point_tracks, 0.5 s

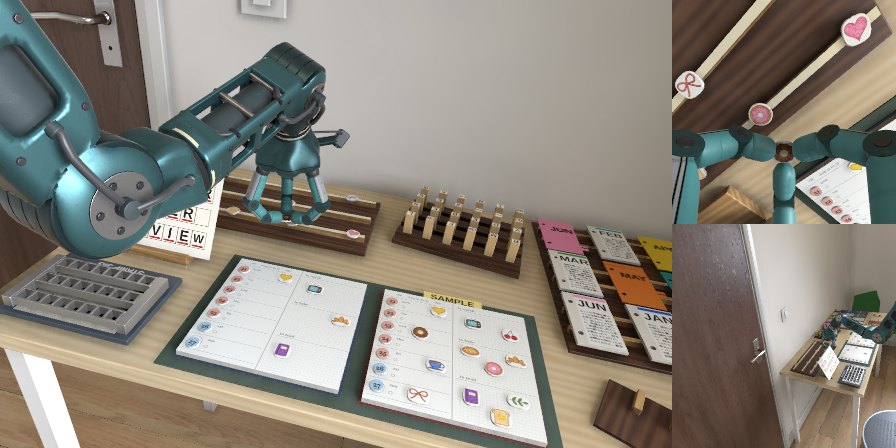R -77 -6 704, -8 85 52, 8 53 -85, 16, tips 0 -16 136, 15 8 135, -14 8 136. Base. Camera 410, 8 -85 -51
0: (287.6, 146.1, 0.642)
1: (285.4, 212.9, 0.720)
2: (285.1, 225.1, 0.689)
3: (0.000, -0.016, 0.136)
4: (0.015, 0.008, 0.135)
5: (-0.014, 0.008, 0.136)
base: (0.000, 0.000, 0.000)

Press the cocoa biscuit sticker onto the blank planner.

0: (267.7, 189.8, 0.557)
1: (268.3, 263.9, 0.628)
2: (266.2, 273.3, 0.610)
3: (0.000, -0.013, 0.134)
4: (0.011, 0.006, 0.133)
5: (-0.009, 0.005, 0.133)
